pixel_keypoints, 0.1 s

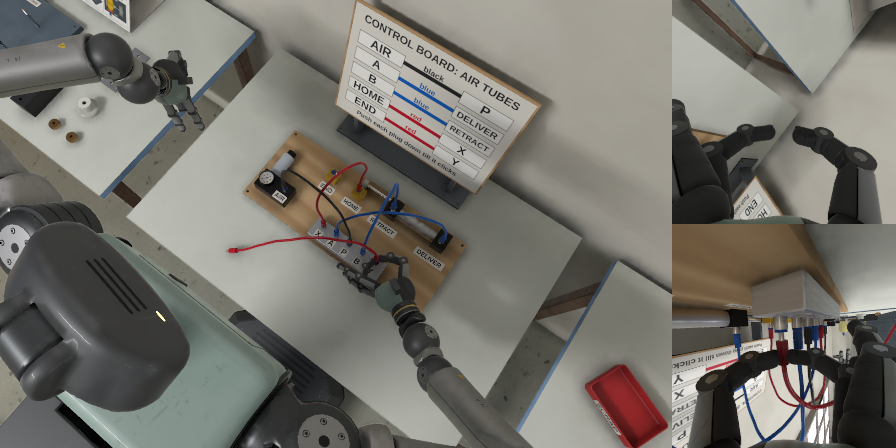R 95 82 1129, -36 -71 61, -92 38 -10, 6, tips 0 -13 129, 23 77 145, 0 10 131, -23 86 142. L -346 -329 1092, 8 -29 95, -7 -96 -29, 17, tips 0 18 129, 23 -103 129, 0 -17 131, -23 -102 129. Base. Camera 1182, -1 -30 -95

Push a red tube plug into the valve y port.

R560611508542549507535554508t500515490i500501500m500479486r500500500 L329288500350273499352302501t500501500i500500500m500500500r500500500 B500500500
